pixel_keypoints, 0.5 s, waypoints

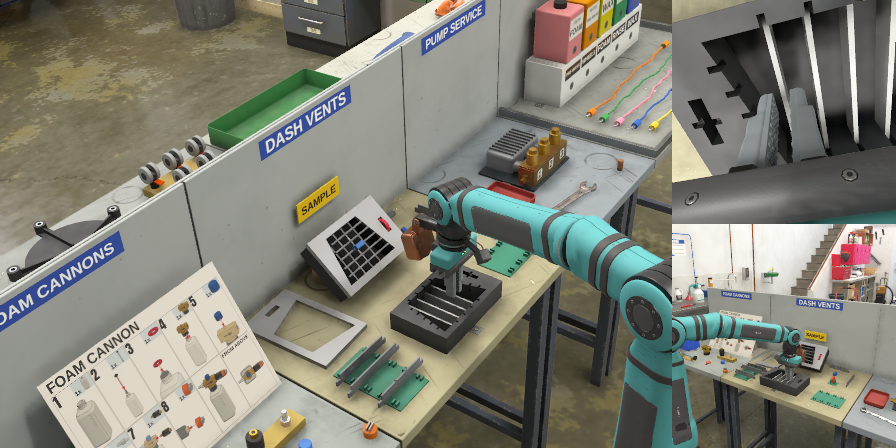R 253 138 1831, 8 82 57, -63 49 -61, 11. Camera 1234, -8 -81 -58

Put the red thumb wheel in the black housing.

R611474531615535530608545530
